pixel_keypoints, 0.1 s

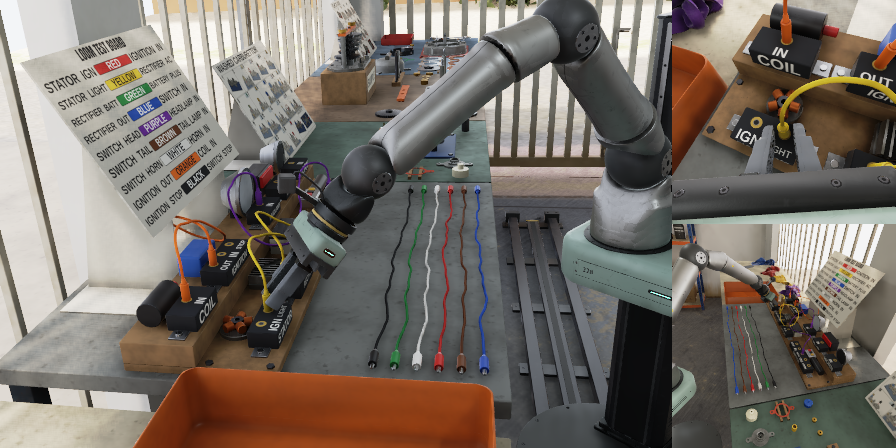R -90 103 979, -61 78 12, -28 -36 89, 20. Base. Camera 527, -5 -92 -39

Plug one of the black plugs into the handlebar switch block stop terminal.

R489494496443602496437584497 B500500500
